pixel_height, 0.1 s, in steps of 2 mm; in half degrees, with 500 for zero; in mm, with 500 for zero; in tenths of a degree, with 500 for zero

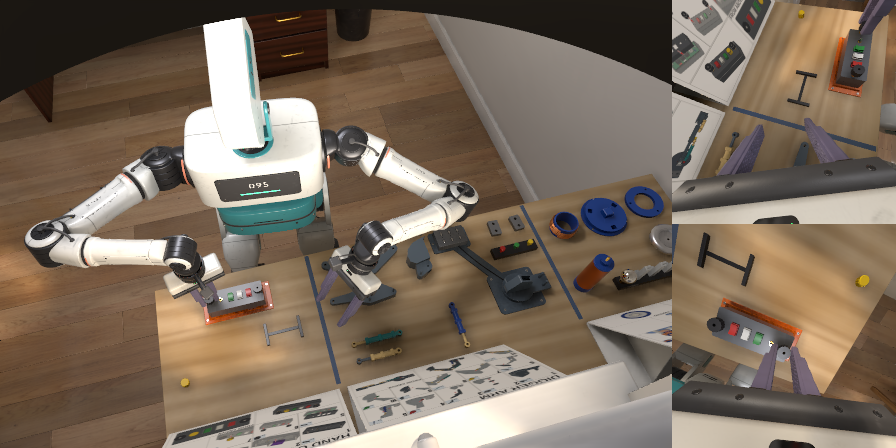R -351 1229 499, 0 100 0, -88 0 -48, 24. L -29 1211 461, -39 87 -31, -62 0 78, 75. Base. Camera 2062, -1 86 51, 100 2 0

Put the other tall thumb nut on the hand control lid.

R207297417500547500477 L331308426 B500500500
